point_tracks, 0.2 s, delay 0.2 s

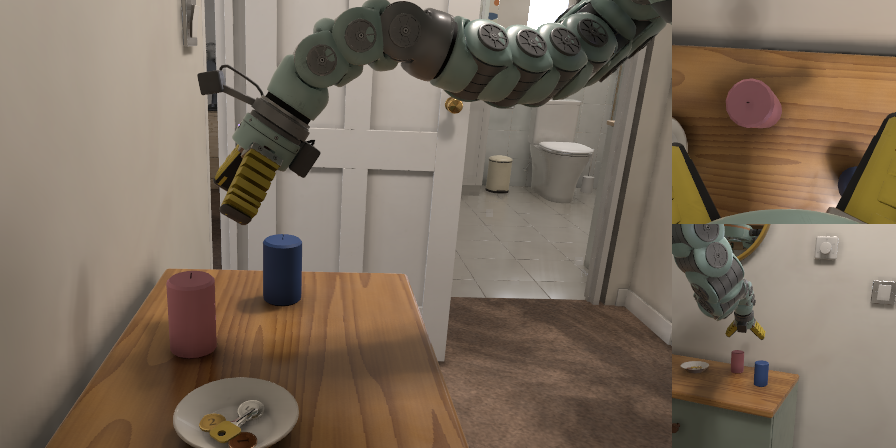R -122 -25 658, -56 82 12, -24 -30 92, 87. Camera 340, 3 -95 -30
0: (284.7, 111.3, 0.643)
1: (230.5, 214.6, 0.608)
2: (223.6, 189.4, 0.707)

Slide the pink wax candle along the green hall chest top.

0: (247.8, 107.7, 0.598)
1: (185.2, 217.6, 0.559)
2: (181.0, 190.1, 0.657)
